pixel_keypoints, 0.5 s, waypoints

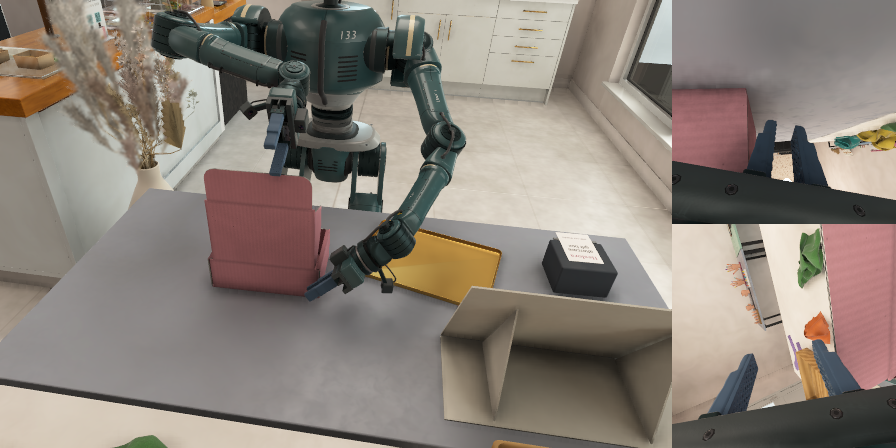R -111 -120 839, -13 82 -56, 2 57 82, 60. L -49 141 987, -80 53 27, -11 31 -94, 18. Base. Camera 720, 3 -83 -56

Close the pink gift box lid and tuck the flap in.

R452334530437379534442423533 L522555502474604503477592503 B499501500
